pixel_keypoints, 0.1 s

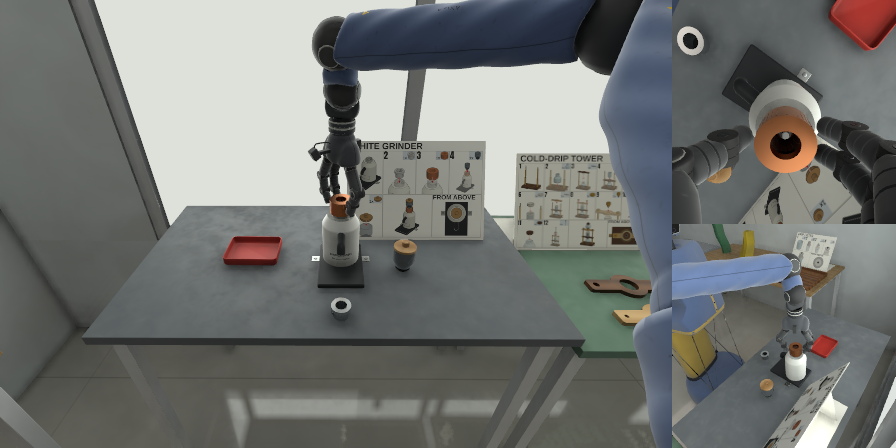R 13 -58 816, 0 84 54, -52 -47 72, 63, tips 0 -43 176, 15 42 178, -15 42 178. Base. Camera 584, 0 -84 -54

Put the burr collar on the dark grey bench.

R505398500507478491501453509t500500500i500500500m500500500 B500500500
